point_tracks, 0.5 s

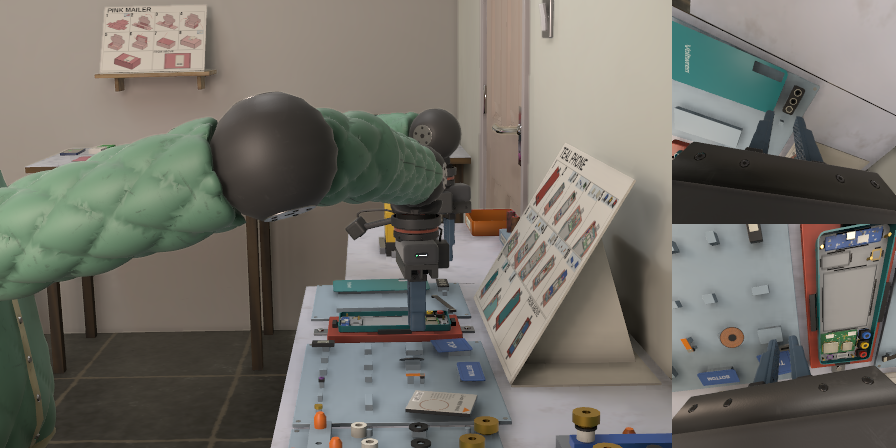R 115 137 1418, 2 98 19, -5 -19 98, 15. L 176 53 1723, 3 99 14, 99 -5 16, 28. Camera 1269, -3 -98 -19
0: (415.1, 236.4, 1.395)
1: (417.3, 322.2, 1.401)
2: (414.1, 315.3, 1.435)
10: (435.2, 184.8, 1.706)
11: (449.8, 252.7, 1.727)
12: (422.9, 254.4, 1.720)

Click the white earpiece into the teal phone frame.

0: (438.0, 226.8, 1.478)
1: (438.9, 307.7, 1.484)
2: (437.2, 301.8, 1.516)
10: (435.2, 184.7, 1.706)
11: (449.9, 252.7, 1.727)
12: (422.9, 254.3, 1.720)
